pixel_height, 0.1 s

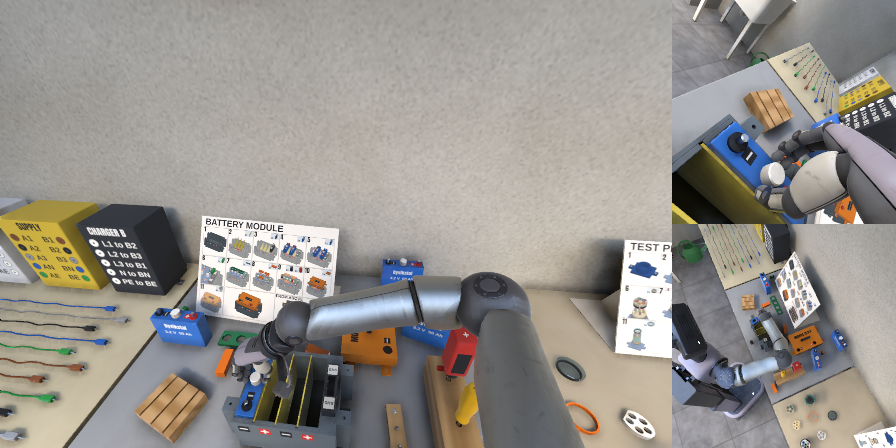R -166 550 296, -1 100 1, -99 -1 15, 28, tips 14 18 104, 20 58 105, 6 59 105, -9 36 47. Base. Head -18 32. Camera 667, 0 53 85, 100 0 0

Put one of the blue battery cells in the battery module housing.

R254377115500500500509t499495500i500506500m500505500r500500500 B500500500
